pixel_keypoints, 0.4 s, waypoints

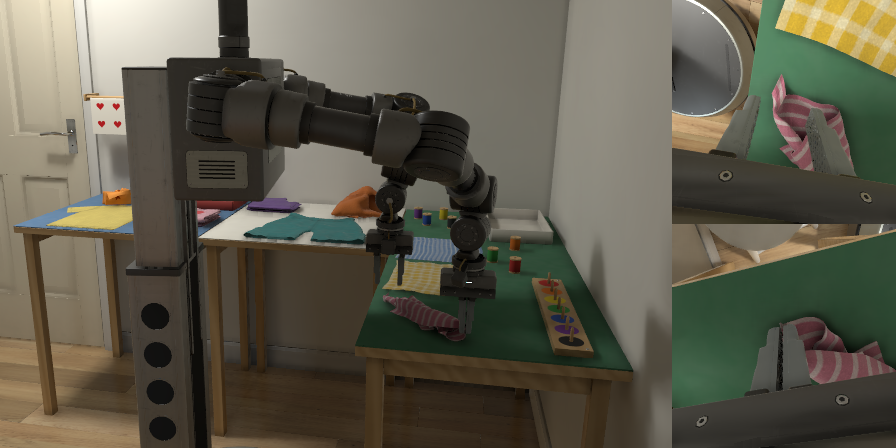R 271 215 1323, 0 97 25, -98 -5 18, 2. L 130 136 1556, -1 97 26, 98 6 -18, 44. Base. Camera 1332, 1 -97 -25

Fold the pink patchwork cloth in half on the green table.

R630570500632652500624650500 L557504473568577473543574474 B500500500
